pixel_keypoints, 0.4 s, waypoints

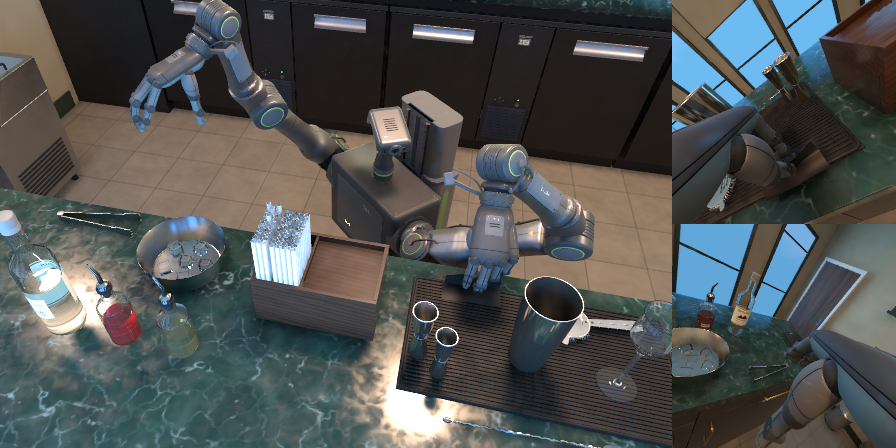R -369 -231 1154, -15 84 52, -81 20 -55, 114, tips 18 -13 147, 25 124 148, 5 125 149, -15 125 145, -33 123 122. L 279 117 1047, -2 76 65, 18 -64 75, 0, tips 18 -45 149, 28 -59 149, 7 -59 150, -12 -51 67, -26 -50 60. Camera 1958, 0 -72 -70

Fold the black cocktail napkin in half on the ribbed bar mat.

R335267499365342500306351501 L646521497634575505634597489t500515499i501479501m501481500r500504508l501503508
